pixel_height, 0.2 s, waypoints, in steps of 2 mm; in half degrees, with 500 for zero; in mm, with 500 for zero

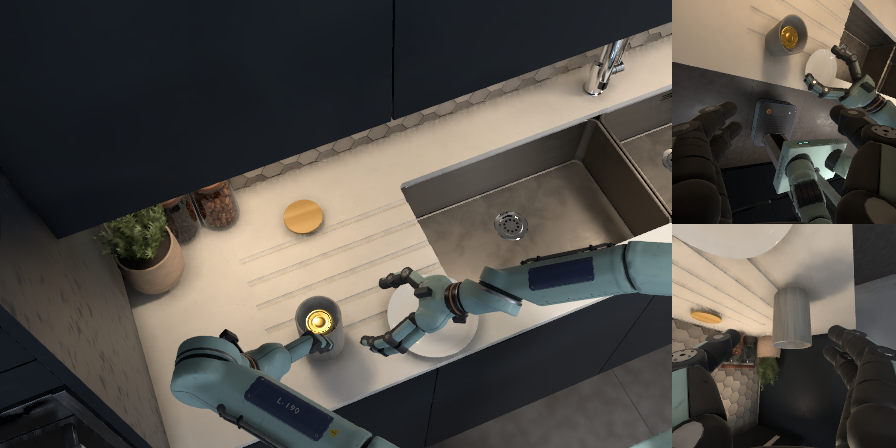R 11 1394 615, -76 63 15, -22 -4 -97, 115, tips 0 -69 177, 15 68 178, -15 68 178. L -139 1208 420, 33 90 29, 69 -44 58, 122, tips 0 73 177, 15 -71 178, -15 -71 178. Camera 2460, -5 86 51, 100 6 0

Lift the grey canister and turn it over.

R367318528505492507501t500500500i500500500m500500500 L290377627502497497501t500500500i500500500m500500500
